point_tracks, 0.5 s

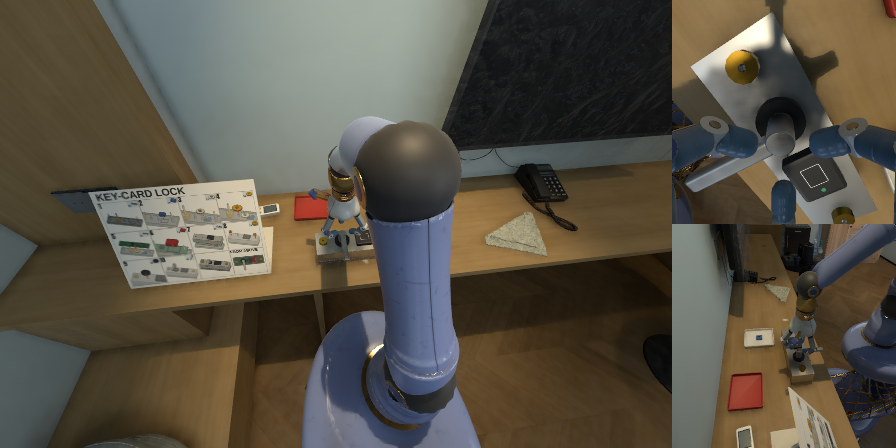R 20 17 732, 1 62 78, 80 -47 37, 39, tips 0 -28 133, 24 14 133, -24 14 133. Camera 701, 0 -63 -78
0: (342.4, 201.2, 0.639)
1: (333.9, 233.4, 0.721)
2: (349.3, 224.0, 0.743)
3: (0.000, -0.028, 0.133)
4: (0.024, 0.014, 0.133)
5: (-0.024, 0.014, 0.133)

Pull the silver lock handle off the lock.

0: (341.3, 211.0, 0.665)
1: (333.1, 241.1, 0.747)
2: (348.1, 231.6, 0.770)
4: (0.024, 0.015, 0.133)
5: (-0.024, 0.015, 0.133)
